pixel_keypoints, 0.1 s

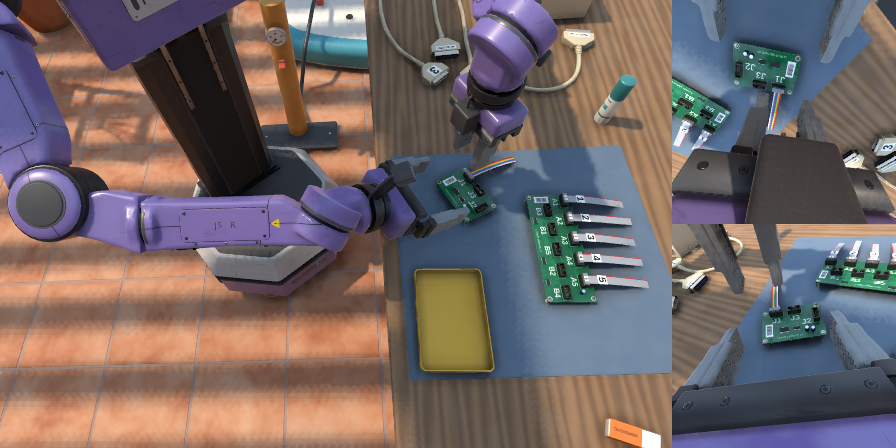R 159 -53 684, 83 -22 51, 46 78 -42, 94. L 207 -113 676, 6 45 89, -46 -78 43, 34. Camera 1454, -6 -46 -89

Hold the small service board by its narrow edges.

R542480518582419516622501516 L654307501626375497642405504
